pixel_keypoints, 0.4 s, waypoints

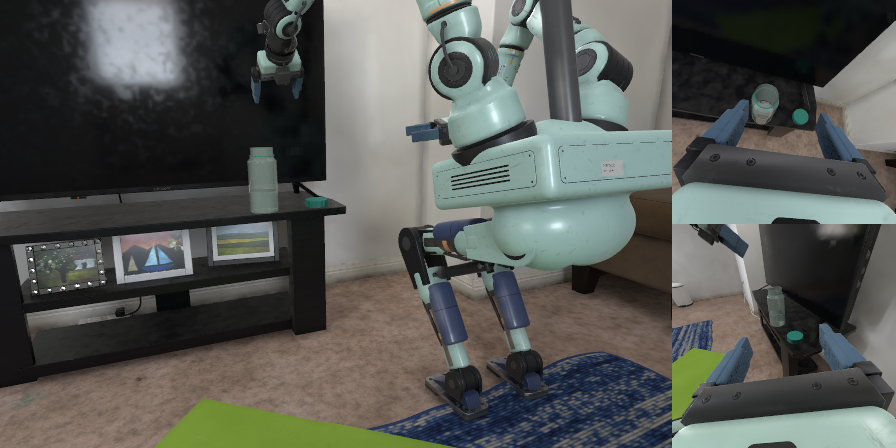R 226 -265 1252, -99 14 5, -1 -37 93, 94. L -155 -336 1100, -19 45 87, 93 -20 31, 94. Camera 670, -1 -97 -23

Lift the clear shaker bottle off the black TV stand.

R601403490563419487557409491 L434288585450343566410346562
